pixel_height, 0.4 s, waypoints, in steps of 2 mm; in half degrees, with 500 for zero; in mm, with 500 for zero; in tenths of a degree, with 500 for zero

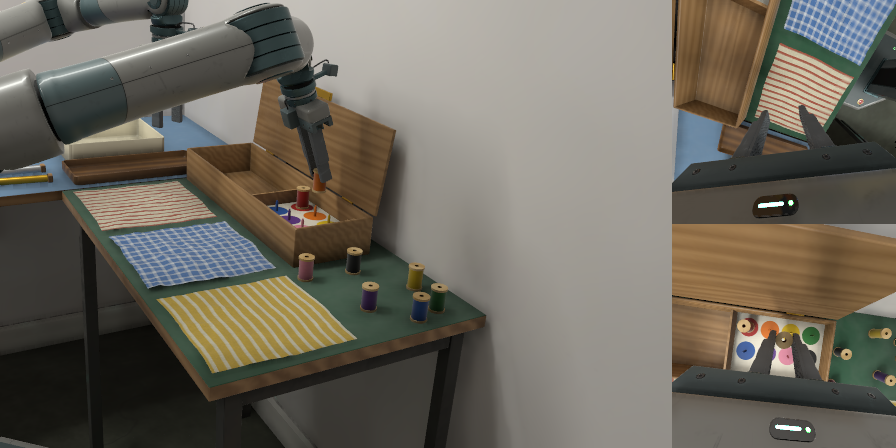R 6 478 1478, 29 94 17, 53 0 -85, 29. L -340 428 1623, 0 100 0, -48 0 -88, 54. Base. Camera 1382, 3 37 93, 100 -8 0

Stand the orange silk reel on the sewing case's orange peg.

R317173444501500500497 L166118477 B500500500
